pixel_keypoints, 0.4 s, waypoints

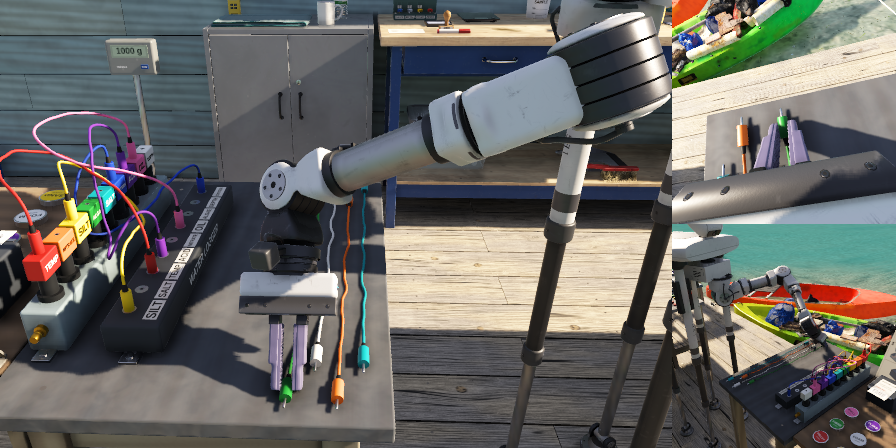R -56 178 662, -2 98 -19, -100 -1 4, 13. Base. Camera 479, -1 -89 -46

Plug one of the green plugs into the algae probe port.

R435458417457614479440619469 B500500500
